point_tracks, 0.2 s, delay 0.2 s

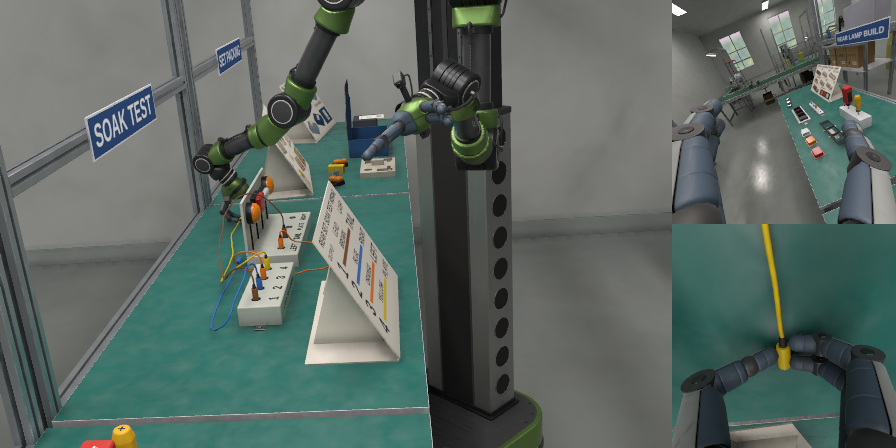R -304 -10 2443, 11 87 48, -98 3 17, 10, tips 0 -14 129, 12 13 130, -12 12 131. L 119 -150 1266, -22 40 -89, -83 40 39, 126, tips 0 75 145, 12 -74 147, -12 -74 147. Base. Camera 1556, -9 -94 -32
0: (234.2, 186.8, 2.385)
1: (245.2, 219.8, 2.440)
2: (236.4, 220.1, 2.445)
3: (0.000, -0.014, 0.129)
4: (0.012, 0.013, 0.130)
5: (-0.012, 0.012, 0.131)
10: (415.0, 114.2, 1.373)
11: (368.9, 152.7, 1.295)
12: (444.5, 113.8, 1.238)
13: (0.000, 0.075, 0.145)
14: (0.012, -0.074, 0.147)
15: (-0.012, -0.074, 0.147)
base: (0.000, 0.000, 0.000)

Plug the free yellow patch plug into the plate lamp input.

0: (234.4, 187.3, 2.386)
1: (243.9, 220.4, 2.442)
2: (237.9, 220.6, 2.445)
3: (0.000, 0.006, 0.113)
4: (0.012, -0.002, 0.121)
5: (-0.012, -0.004, 0.121)
10: (414.7, 114.1, 1.373)
11: (368.6, 152.6, 1.295)
12: (444.3, 113.8, 1.238)
